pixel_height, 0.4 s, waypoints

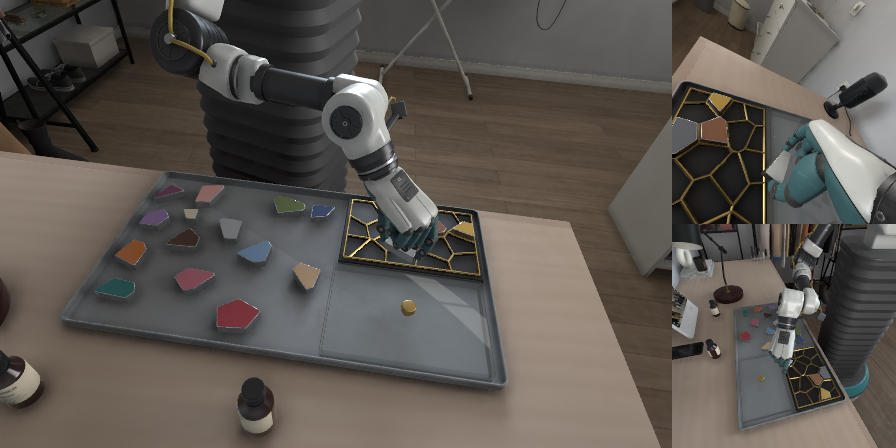R 131 473 445, -1 100 -1, 81 0 -58, 29, tips 15 16 124, 15 77 125, 7 45 63, -10 43 56, -22 42 50. Base. Camera 544, 4 70 72, 100 -5 0

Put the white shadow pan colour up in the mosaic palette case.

R431243063500454500485t499512498i501488498r500500500l501499501 B500500500
